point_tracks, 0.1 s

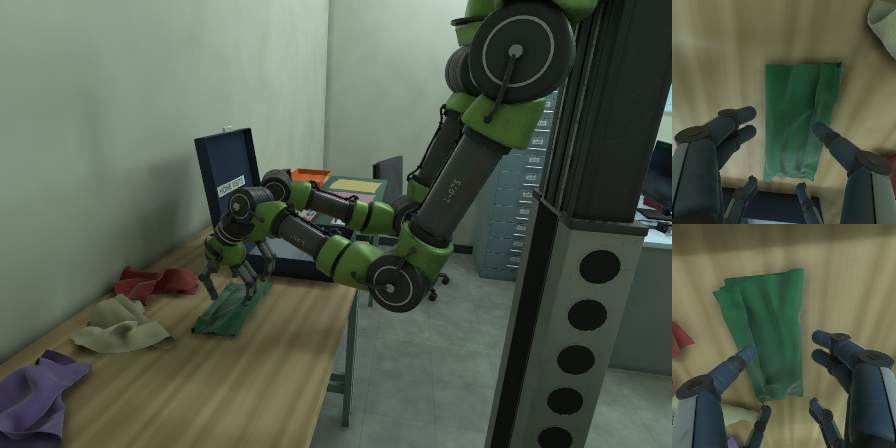R -219 126 1070, -2 98 22, 99 6 -16, 61, tips 0 -39 145, 12 38 147, -12 38 147. L -241 163 957, 1 92 39, -98 -6 17, 61, tips 0 40 145, 12 -38 147, -12 -38 147. Base. Camera 1356, 5 -95 -31
0: (247.8, 226.4, 1.044)
1: (234.1, 271.1, 1.077)
2: (264.2, 273.5, 1.063)
3: (0.000, -0.039, 0.145)
4: (0.012, 0.038, 0.147)
5: (-0.012, 0.038, 0.147)
10: (223.7, 247.1, 0.911)
11: (212.9, 292.9, 0.964)
12: (246.3, 296.0, 0.950)
13: (0.000, 0.040, 0.145)
14: (0.012, -0.038, 0.147)
15: (-0.012, -0.038, 0.147)
base: (0.000, 0.000, 0.000)

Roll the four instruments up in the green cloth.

0: (251.5, 233.4, 1.047)
1: (236.1, 277.3, 1.079)
2: (266.6, 280.6, 1.067)
3: (0.000, -0.040, 0.145)
4: (0.012, 0.039, 0.147)
5: (-0.012, 0.039, 0.147)
10: (227.2, 254.6, 0.916)
11: (215.2, 298.9, 0.971)
12: (248.8, 302.9, 0.958)
14: (0.012, -0.039, 0.147)
15: (-0.012, -0.039, 0.147)
